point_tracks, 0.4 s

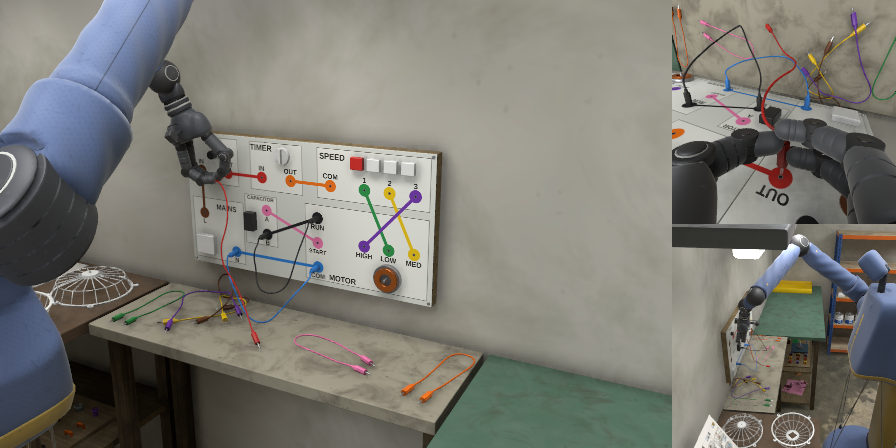R -285 -104 1606, 40 87 29, -83 21 52, 0, tips 0 -12 160, 15 0 160, -15 13 161. Base. Camera 1526, -1 -96 -29
0: (191.5, 133.5, 1.571)
1: (218.1, 178.3, 1.601)
2: (211.9, 180.4, 1.611)
3: (0.000, -0.012, 0.160)
4: (0.015, 0.000, 0.160)
5: (-0.015, 0.013, 0.161)
base: (0.000, 0.000, 0.000)

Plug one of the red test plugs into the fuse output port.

0: (195.5, 135.7, 1.581)
1: (222.1, 180.0, 1.611)
2: (215.7, 182.1, 1.622)
3: (0.000, 0.013, 0.140)
4: (0.015, -0.016, 0.147)
5: (-0.015, -0.009, 0.148)
